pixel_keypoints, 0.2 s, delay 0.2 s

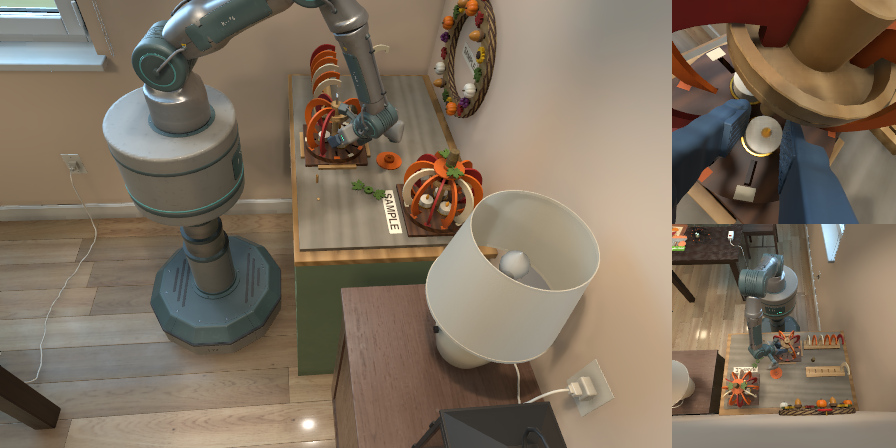R 26 -272 1346, -33 -2 94, 82 -50 28, 34. Base. Camera 1755, 6 -63 -77

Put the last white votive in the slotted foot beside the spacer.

R522357501498375499516361503 B500500500
